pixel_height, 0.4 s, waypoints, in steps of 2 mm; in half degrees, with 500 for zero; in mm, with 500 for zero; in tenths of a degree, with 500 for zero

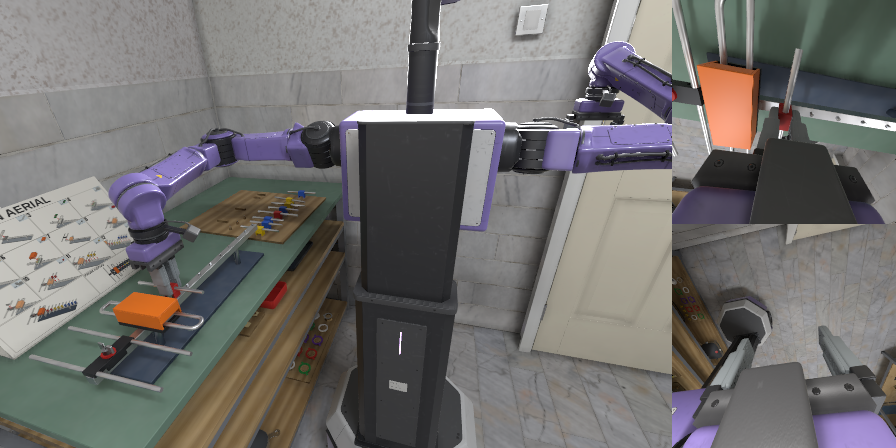R 685 249 896, 0 100 0, 96 0 -28, 94. L -388 420 566, 0 100 0, 27 0 96, 17. Base. Camera 1315, -2 45 89, 100 5 0

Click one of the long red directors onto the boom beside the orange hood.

R585145533 L169286445500499500483 B500500500
